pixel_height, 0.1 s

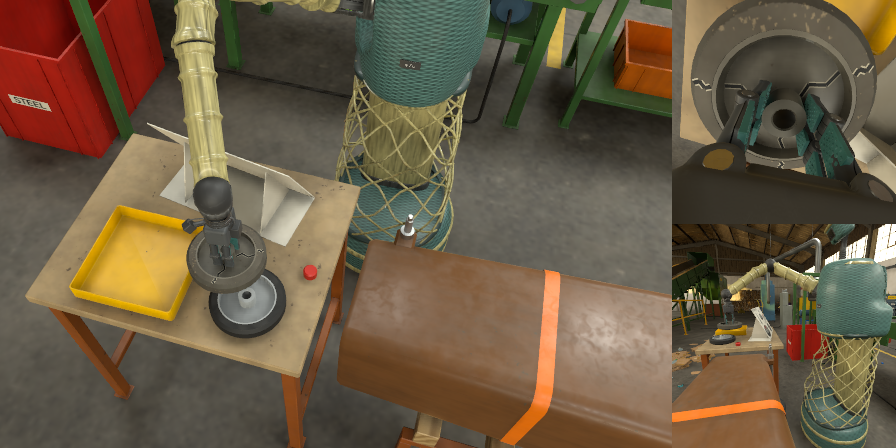R -238 1254 798, 0 100 1, 15 -1 99, 41. Base. Camera 1400, 2 82 58, 100 -3 0

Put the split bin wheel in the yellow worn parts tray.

R204246149500513500490 B500500500
